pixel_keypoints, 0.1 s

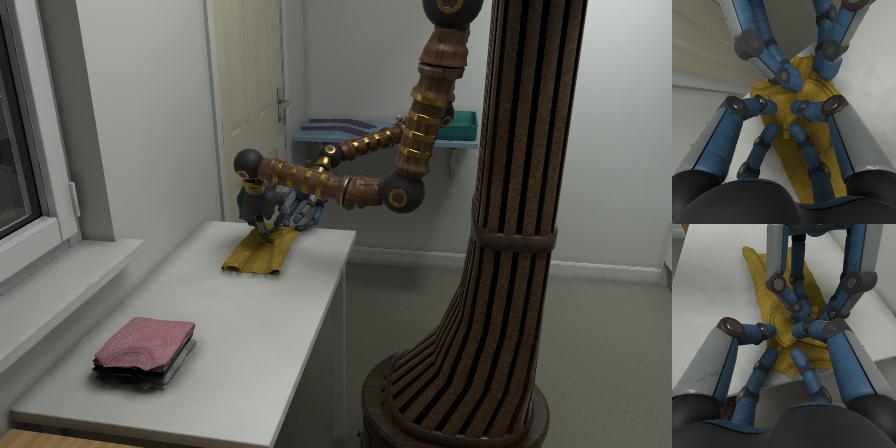R -135 -9 1820, -41 77 -50, -56 22 80, 38, tips 0 -29 179, 29 0 178, 0 29 179, -27 0 179. L -208 -3 1784, 7 55 83, 100 -3 -6, 33, tips 0 27 179, 26 0 179, 0 -26 179, -26 0 179. Base. Camera 1521, -1 -92 -38

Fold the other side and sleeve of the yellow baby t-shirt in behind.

R473454501460494503452498499t500499500i500500500m501500500r479505505 L424463503440495504419495504t500500500i500500500m500500500r500500500 B500500500
